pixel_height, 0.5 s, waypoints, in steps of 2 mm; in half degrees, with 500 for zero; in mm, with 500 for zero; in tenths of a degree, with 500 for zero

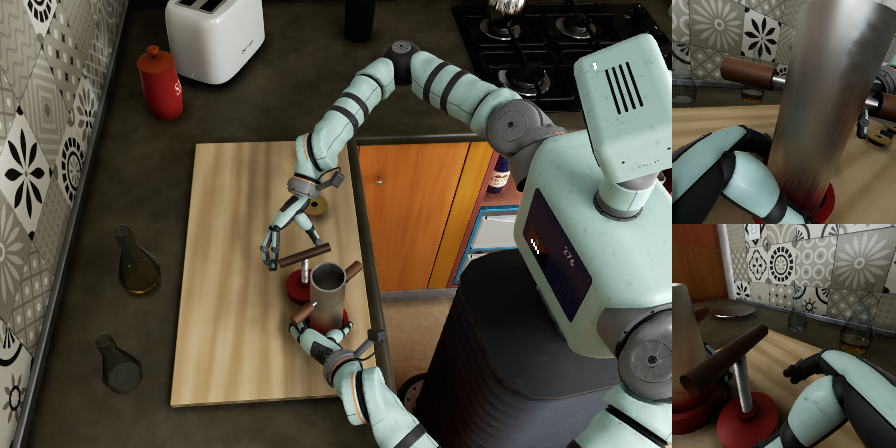R -39 889 631, 29 72 -63, -91 0 -42, 81, tips 13 -10 103, 18 88 105, 3 90 105. L 15 921 514, 17 54 82, 98 1 -21, 71, tips 13 6 105, 18 -78 105, 3 -79 106. Base. Camera 1868, 3 78 63, 100 -4 0

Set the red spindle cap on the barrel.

R303282471500500500500t500500500i500502500m500500500 L323321472500500499485t501459499i499529497m499516498 B500500500
